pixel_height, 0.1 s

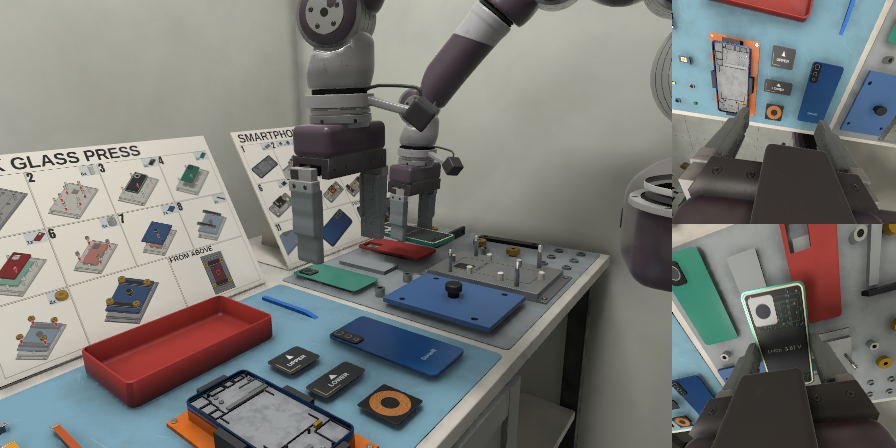R 133 241 867, -5 100 4, 71 1 71, 72. L 3 147 503, 0 100 1, 65 0 76, 94. Base. Camera 322, -1 25 97, 100 4 0

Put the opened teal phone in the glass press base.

R440227087500497498494 L343237175500500500500 B500500500
